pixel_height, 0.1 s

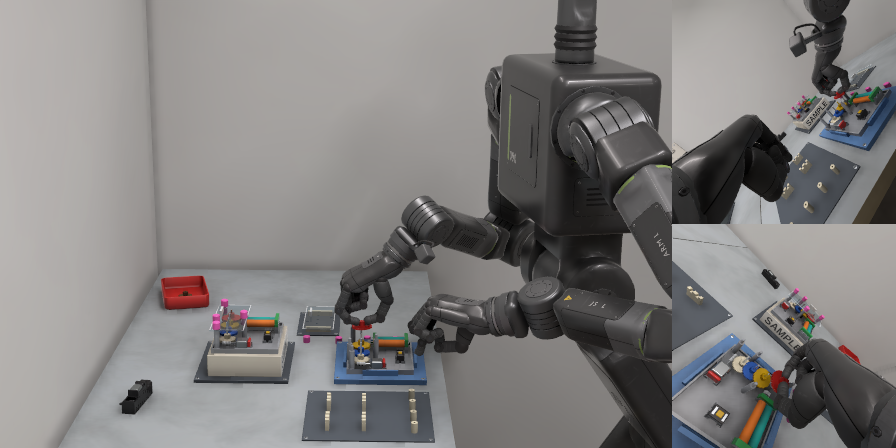R 43 703 1852, -7 100 3, -99 -7 -10, 0, tips 17 35 106, 19 56 108, 7 44 63, -10 42 56, -22 41 51. L 134 655 1625, -55 82 17, 70 56 -43, 0, tips 21 -44 80, 17 -48 125, 6 -44 74, -10 -40 66, -22 -39 59. Base. Camera 762, 0 27 96, 100 0 0

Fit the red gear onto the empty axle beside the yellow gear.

R359326058t501505497i501494497m500500501r500500500l501499501 L421349107t500500499i500500500m500500500r500500500l500500500
